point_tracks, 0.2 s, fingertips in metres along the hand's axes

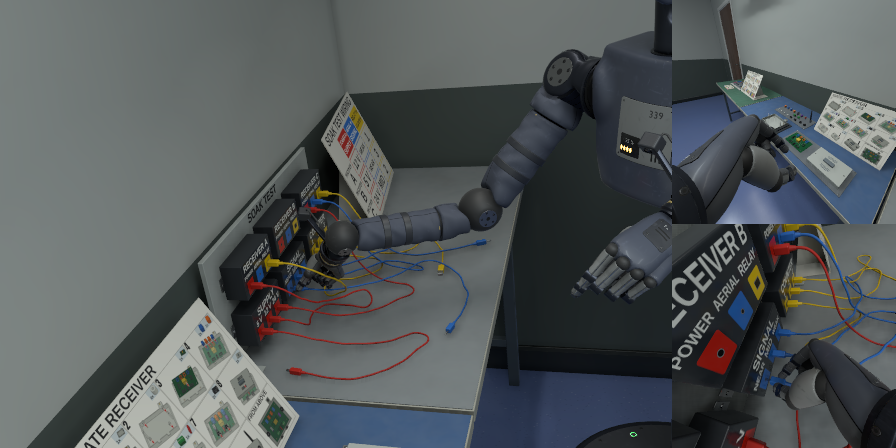R -78 144 1810, -60 72 35, 35 -15 92, 0, tips 16 38 124, 16 58 126, 7 45 63, -10 43 56, -22 42 51. L 334 82 1040, -49 63 60, 62 -23 75, 11, tips 15 -28 124, 15 -65 126, 6 -43 74, -10 -40 66, -22 -39 59. Base. Camera 953, -15 -89 -43
0: (332.2, 248.2, 1.768)
1: (299.7, 285.7, 1.800)
2: (303.1, 283.8, 1.819)
3 thumb: (0.016, 0.038, 0.124)
4 index: (0.016, 0.058, 0.126)
5 middle: (0.007, 0.045, 0.063)
6 ring: (-0.010, 0.043, 0.056)
7 little: (-0.022, 0.042, 0.051)
10: (650.3, 228.2, 0.969)
11: (588.6, 281.1, 1.052)
12: (580.0, 287.7, 1.029)
13 thumb: (0.015, -0.028, 0.124)
14 index: (0.015, -0.065, 0.126)
15 middle: (0.006, -0.043, 0.074)
16 ring: (-0.010, -0.040, 0.066)
17 little: (-0.022, -0.039, 0.059)
base: (0.000, 0.000, 0.000)

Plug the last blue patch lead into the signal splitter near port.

0: (329.6, 248.4, 1.769)
1: (297.2, 285.8, 1.802)
2: (300.6, 284.0, 1.820)
3 thumb: (0.020, 0.060, 0.114)
4 index: (0.021, 0.033, 0.115)
6 ring: (-0.011, 0.043, 0.056)
7 little: (-0.022, 0.041, 0.051)
10: (649.4, 228.4, 0.969)
11: (587.9, 281.3, 1.052)
12: (579.2, 287.9, 1.029)
14 index: (0.015, -0.064, 0.126)
